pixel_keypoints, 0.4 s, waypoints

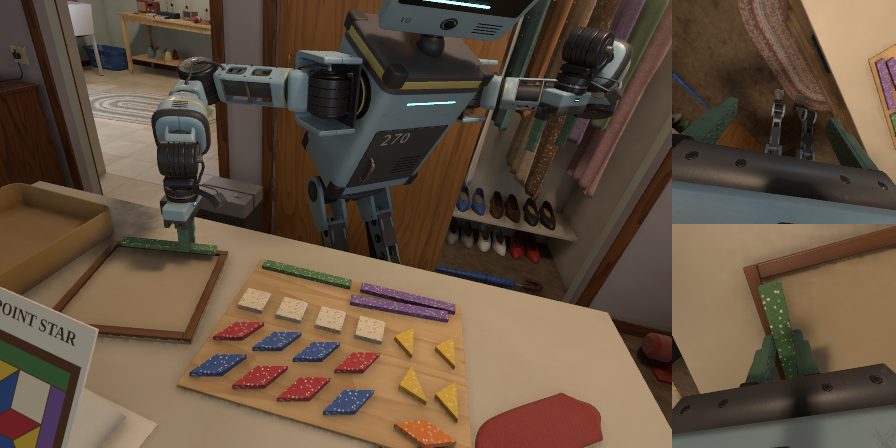R -344 43 870, -12 84 53, -1 53 -85, 23. L 495 -189 882, -11 84 52, -85 19 -49, 110. Base. Camera 1362, 11 -84 -53

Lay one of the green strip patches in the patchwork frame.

R346460498354521495349535502 L730301500692383500723375500 B500500500
